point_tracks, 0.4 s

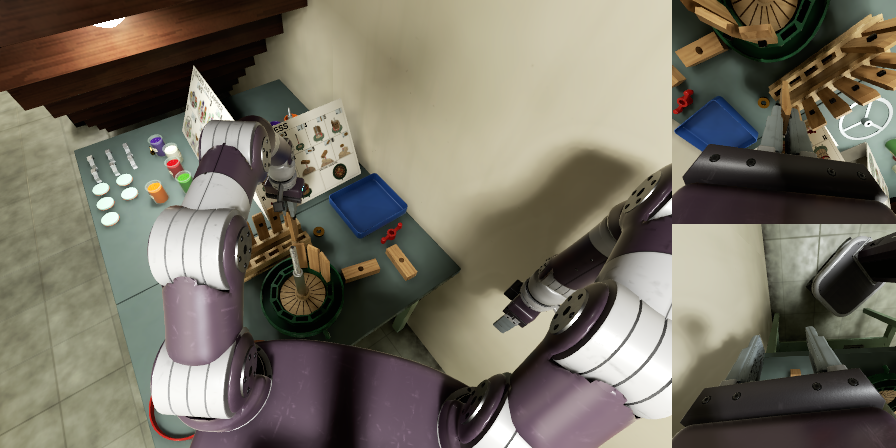R 410 220 767, 0 57 82, -76 53 -37, 60. L -132 -39 926, 0 56 83, -98 -17 12, 11. Base. Camera 973, 0 -57 -83
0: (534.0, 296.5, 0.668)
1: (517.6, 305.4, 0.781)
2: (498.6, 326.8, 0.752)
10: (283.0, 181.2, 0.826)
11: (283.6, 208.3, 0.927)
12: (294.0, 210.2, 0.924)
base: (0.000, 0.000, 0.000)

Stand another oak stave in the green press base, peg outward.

0: (534.1, 296.6, 0.668)
1: (517.6, 305.4, 0.781)
2: (498.6, 326.8, 0.752)
10: (276.8, 186.5, 0.806)
11: (280.1, 216.3, 0.902)
12: (286.4, 213.1, 0.908)
